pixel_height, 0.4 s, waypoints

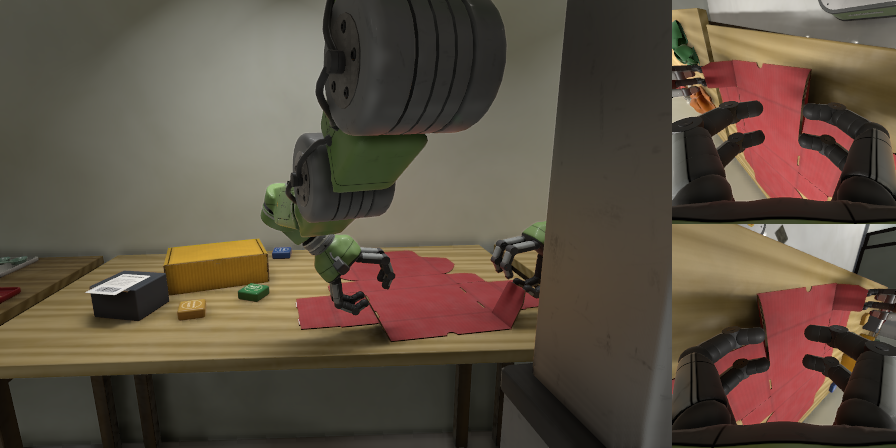R 352 322 801, -66 75 -9, -74 -66 -12, 37, tips 18 -25 126, 18 28 130, -18 28 130, -18 -24 126. L 71 322 758, 66 74 11, -73 67 -11, 38, tips 18 25 127, 18 -29 130, -18 -29 130, -18 24 126. Base. Camera 402, -1 23 97, 100 3 0

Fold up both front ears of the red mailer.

R492290065501500486505t500495504i500502501m500502501r500493505 L392299066497500514505t500505504i500499500m500500500r500506504 B500500500
